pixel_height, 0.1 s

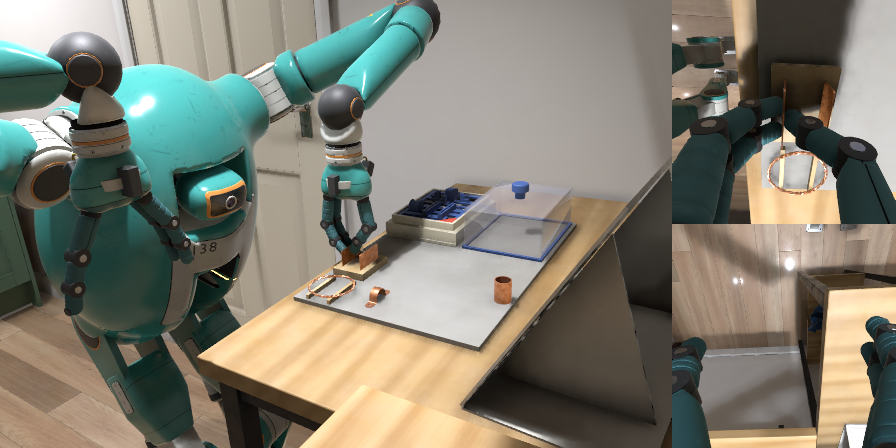R -262 276 617, 0 100 0, 57 0 82, 126, tips 0 -75 146, 12 74 147, -12 74 147. L -4 386 922, 0 100 0, 82 0 -58, 0, tips 0 7 146, 12 -8 147, -12 -8 147. Base. Camera 437, -3 35 94, 100 8 0

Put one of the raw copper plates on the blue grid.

L350243052t500486492i500511495m500511495
